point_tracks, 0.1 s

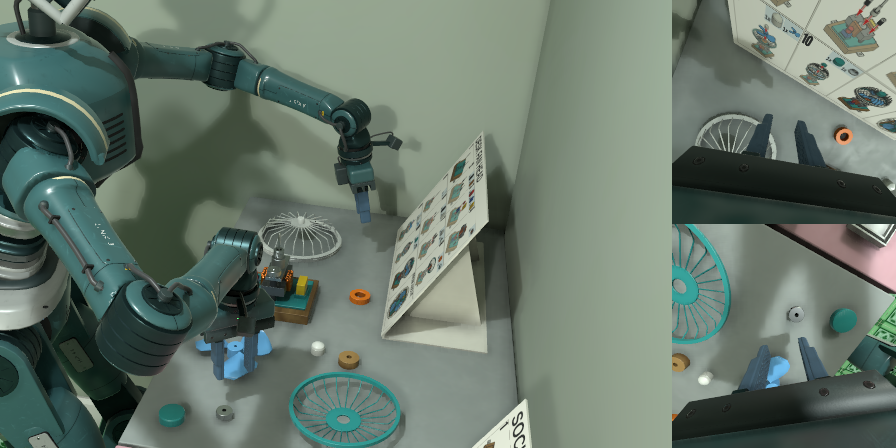R -159 221 1308, -7 88 47, -87 17 -46, 40. L 56 -25 1720, 13 86 49, 16 47 -87, 32. Base. Camera 882, 8 -88 -46
0: (234.5, 300.7, 1.252)
1: (250.8, 360.8, 1.321)
2: (215.0, 370.2, 1.294)
10: (355.6, 158.1, 1.661)
11: (364.8, 216.9, 1.697)
12: (360.1, 205.3, 1.743)
base: (0.000, 0.000, 0.000)

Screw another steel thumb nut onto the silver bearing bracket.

0: (228.5, 320.2, 1.229)
1: (243.9, 379.6, 1.300)
2: (208.9, 391.6, 1.268)
10: (355.6, 158.1, 1.662)
11: (364.8, 216.9, 1.697)
12: (360.1, 205.3, 1.743)
